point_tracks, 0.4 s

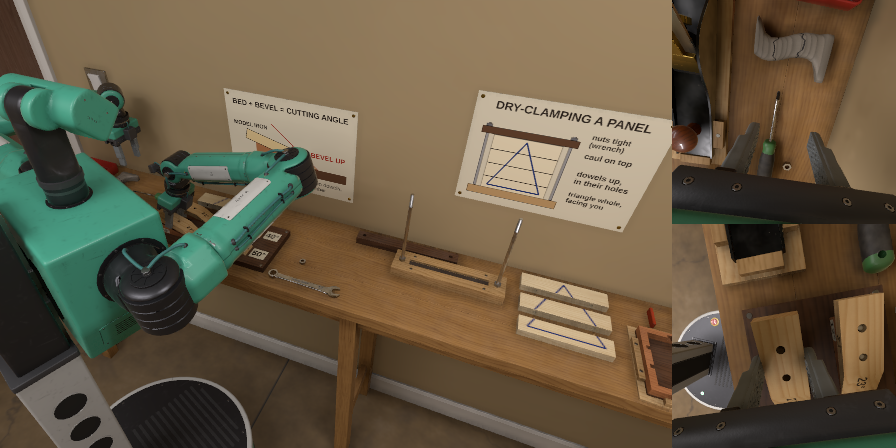R -488 -14 1322, -30 68 67, 36 -57 74, 43. L -687 -222 1455, -2 78 63, 36 -58 73, 54. Base. Camera 885, 2 -78 -62
0: (175.9, 189.4, 1.241)
1: (167.1, 224.3, 1.298)
2: (180.3, 212.6, 1.345)
10: (118.4, 123.0, 1.380)
11: (136.6, 151.2, 1.482)
12: (121.0, 161.5, 1.428)
base: (0.000, 0.000, 0.000)

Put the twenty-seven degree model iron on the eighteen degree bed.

0: (175.7, 191.6, 1.247)
1: (168.1, 225.3, 1.308)
2: (179.1, 215.4, 1.347)
10: (118.4, 123.0, 1.380)
11: (136.7, 151.2, 1.482)
12: (121.0, 161.5, 1.428)
